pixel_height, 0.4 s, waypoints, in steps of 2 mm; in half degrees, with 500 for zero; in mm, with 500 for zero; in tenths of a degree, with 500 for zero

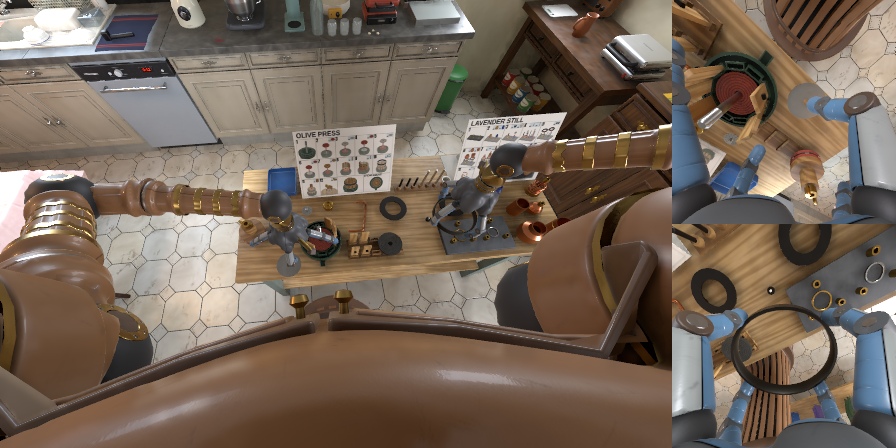R 417 721 372, 0 100 0, 37 0 -93, 140, tips 0 -79 180, 79 0 179, 0 80 179, -80 0 179. L -150 789 287, 0 100 1, 3 1 -100, 94, tips 0 57 179, 146 0 157, 0 -57 179, -146 0 157. Base. Camera 1743, 0 91 42, 100 0 0

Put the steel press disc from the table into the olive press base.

R454213511500500500485t499518499i467503496m498463496r538505495 L286259432499534501501t500500500i500500500m500500500r499500500 B500500500
